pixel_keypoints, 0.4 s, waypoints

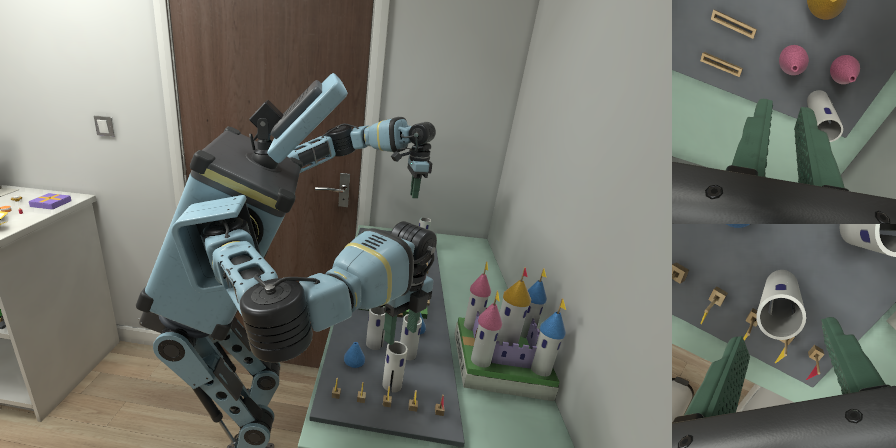R 137 227 869, -4 92 39, 79 -21 57, 58. L 273 -106 1429, -5 92 40, -3 -40 92, 19. Base. Camera 1570, 5 -92 -40

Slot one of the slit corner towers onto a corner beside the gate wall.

R567608516549688518572669513 L581403500
